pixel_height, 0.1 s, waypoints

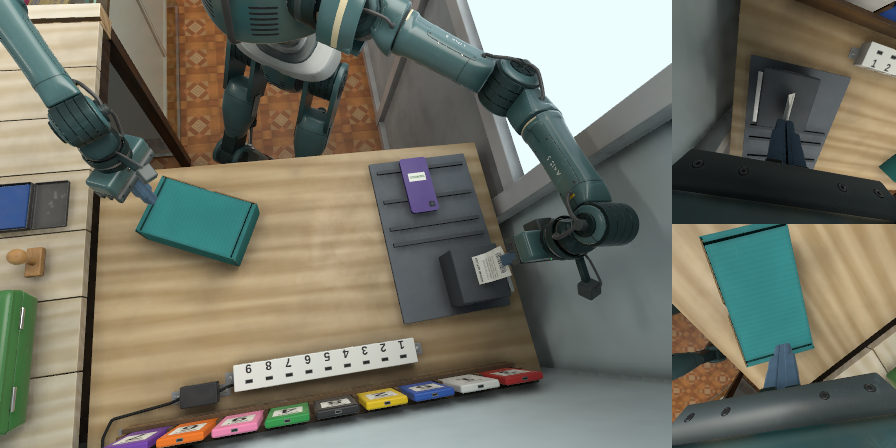R -309 700 277, 12 98 -17, -30 -13 -95, 0. L 395 660 157, -11 99 -2, -98 -11 -15, 0. Base. Camera 836, 8 95 31, 100 -9 0

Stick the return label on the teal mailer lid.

R147196137500500500501 L484254180501503511501 B500500500
